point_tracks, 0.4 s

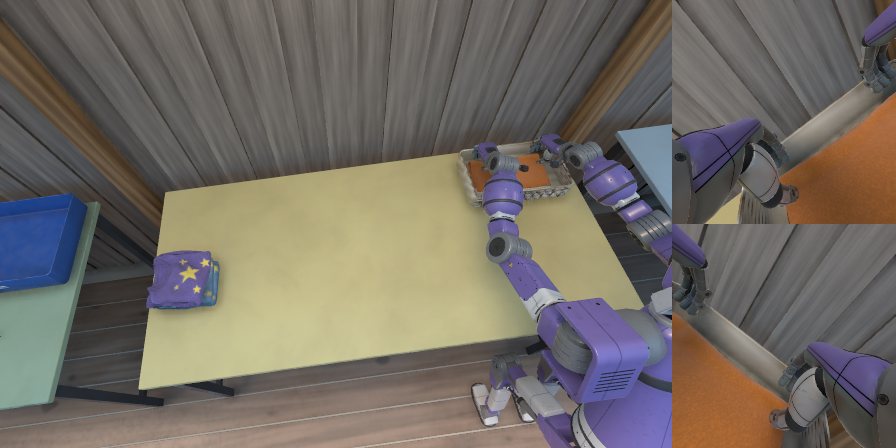R 764 -263 1360, 1 27 96, -21 -94 26, 34, tips 15 22 124, 21 71 125, 4 71 125, -12 72 121. L 558 -237 1358, 5 26 97, 4 96 -26, 34, tips 15 -22 124, 21 -71 125, 4 -71 125, -13 -72 122. Base. Camera 1943, -6 -49 -87
0: (554.0, 138.3, 1.245)
1: (538.1, 160.3, 1.353)
2: (533.1, 147.7, 1.367)
3: (0.015, 0.022, 0.124)
4: (0.021, 0.071, 0.125)
5: (0.004, 0.071, 0.125)
6: (-0.012, 0.072, 0.121)
10: (493.6, 145.9, 1.242)
11: (482.8, 167.1, 1.351)
12: (480.7, 154.1, 1.365)
13: (0.015, -0.022, 0.124)
14: (0.021, -0.071, 0.125)
15: (0.004, -0.071, 0.125)
16: (-0.013, -0.072, 0.122)
base: (0.000, 0.000, 0.000)

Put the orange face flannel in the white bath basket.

0: (561.5, 135.0, 1.212)
1: (545.5, 158.9, 1.318)
2: (539.5, 146.4, 1.334)
3: (0.015, 0.023, 0.124)
5: (0.003, 0.072, 0.125)
6: (-0.012, 0.071, 0.121)
10: (495.9, 143.5, 1.211)
11: (485.0, 166.7, 1.317)
12: (483.0, 153.7, 1.333)
13: (0.015, -0.022, 0.125)
